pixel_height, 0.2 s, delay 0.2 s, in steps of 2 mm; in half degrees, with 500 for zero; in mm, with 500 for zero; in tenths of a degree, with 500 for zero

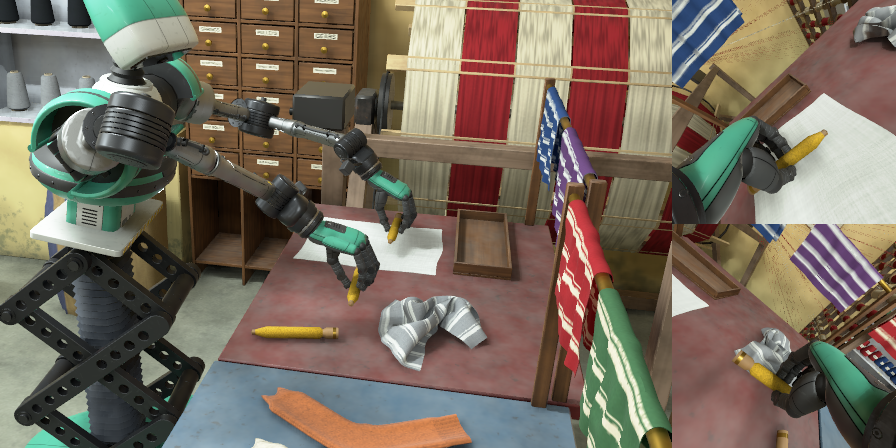R 59 624 1219, 24 97 -3, 96 -24 -10, 17, tips 15 28 124, 21 61 125, 4 61 125, -12 59 122, -28 58 109. L 161 665 1581, 9 100 -2, -95 9 29, 17, tips 15 -30 124, 20 -62 125, 4 -61 125, -13 -61 121, -28 -59 109. Base. Camera 1513, 1 39 92, 100 -3 0

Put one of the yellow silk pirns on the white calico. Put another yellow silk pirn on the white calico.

R355277445500500498485t500517495i499490497m500495498r500497500l500500500 L394230419500500500485t499484495i500509497m500505498r500502500l500500500 B500500500
